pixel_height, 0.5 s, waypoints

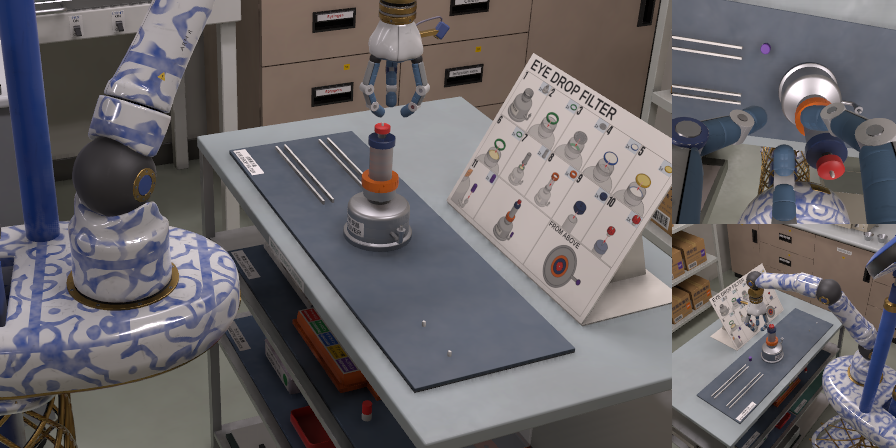R 110 732 1703, 0 100 1, 3 1 -100, 31, tips 0 -24 146, 20 12 146, -21 12 147. Base. Camera 949, 1 49 87, 100 -2 0

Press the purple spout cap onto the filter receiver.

R393177061500499499501t500500500i500500500m500500500 B500500500
